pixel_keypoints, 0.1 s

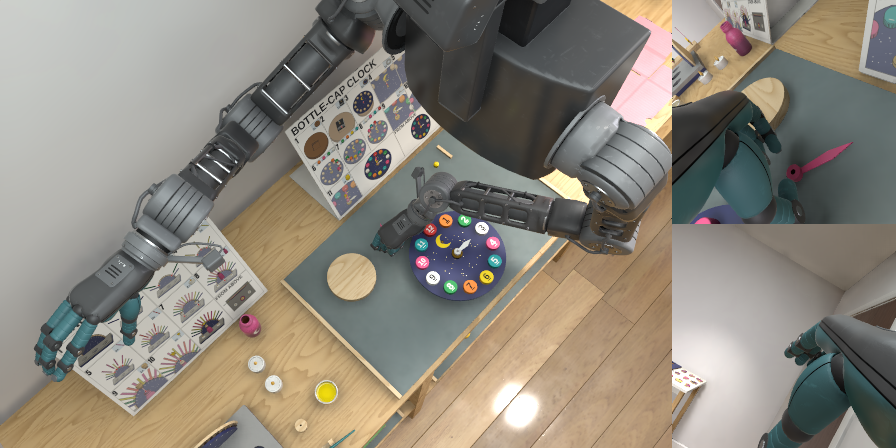R -321 172 819, -35 86 39, -49 18 -85, 96, tips 15 -12 123, 21 106 124, 4 106 125, -13 107 122. L 142 46 1518, 8 41 91, 87 -47 13, 18, tips 17 -24 106, 17 -71 108, 6 -43 74, -10 -40 66. Base. Camera 1439, -8 -41 -91

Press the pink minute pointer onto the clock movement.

R278581500t500500500i500500500r500500500 L557499507561524506550533506t501495500i501505500m500500500r500500499
